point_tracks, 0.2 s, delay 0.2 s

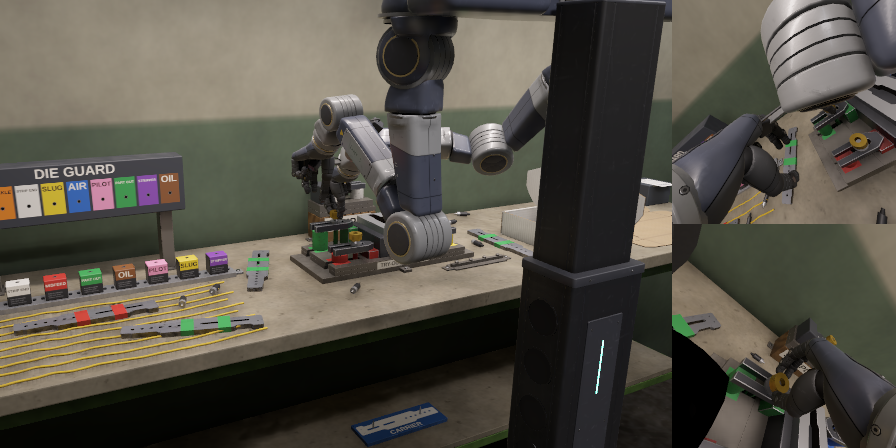R -1 -33 1557, 4 90 42, -42 -37 83, 24, tips 13 25 124, 23 64 125, 6 65 125, -10 43 56, -22 42 51. L -44 -72 1376, -7 92 39, 46 38 -80, 42, tips 15 -19 124, 24 -75 125, 7 -75 125, -10 -40 66, -21 -39 59. Base. Camera 518, 1 -96 -27
0: (332.6, 165.2, 1.506)
1: (338.2, 212.9, 1.539)
2: (330.9, 206.8, 1.576)
3: (0.013, 0.025, 0.124)
4: (0.023, 0.064, 0.125)
5: (0.006, 0.065, 0.125)
6: (-0.010, 0.043, 0.056)
7: (-0.022, 0.042, 0.051)
10: (318.9, 138.7, 1.328)
11: (321.6, 195.5, 1.351)
12: (309.7, 186.1, 1.400)
13: (0.015, -0.019, 0.124)
14: (0.024, -0.075, 0.125)
15: (0.007, -0.075, 0.125)
16: (-0.010, -0.040, 0.066)
17: (-0.021, -0.039, 0.059)
base: (0.000, 0.000, 0.000)

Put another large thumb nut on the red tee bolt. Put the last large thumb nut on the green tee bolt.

0: (332.4, 162.2, 1.506)
1: (339.1, 210.7, 1.534)
2: (330.1, 203.7, 1.577)
3: (0.013, 0.021, 0.124)
4: (0.024, 0.069, 0.126)
5: (0.006, 0.070, 0.125)
6: (-0.011, 0.043, 0.056)
7: (-0.021, 0.041, 0.051)
10: (318.7, 138.8, 1.328)
11: (321.6, 195.6, 1.350)
12: (309.4, 186.1, 1.401)
13: (0.015, -0.018, 0.124)
14: (0.024, -0.076, 0.125)
15: (0.007, -0.076, 0.125)
